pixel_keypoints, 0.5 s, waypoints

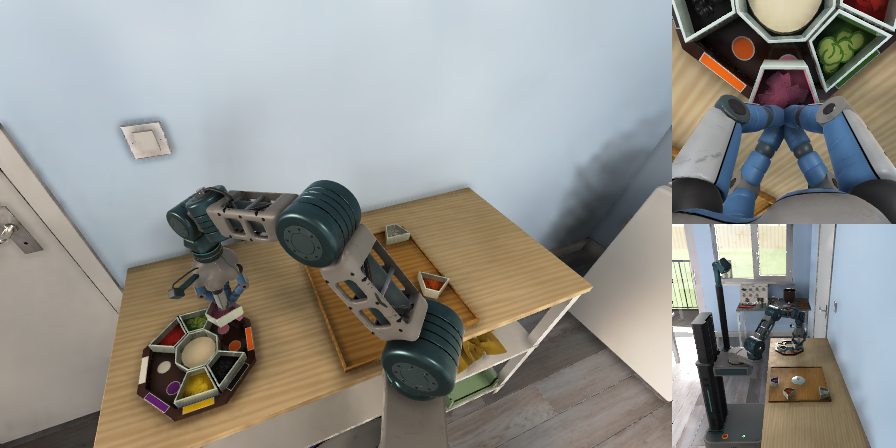R -267 183 750, 1 76 65, -28 -62 73, 3, tips 0 -11 155, 11 0 156, 0 11 156, -10 0 156. Base. Camera 724, 0 -76 -65

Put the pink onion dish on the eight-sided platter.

R374565499387617503387609496t500525481i460500464m500461466r539500466 B500500500
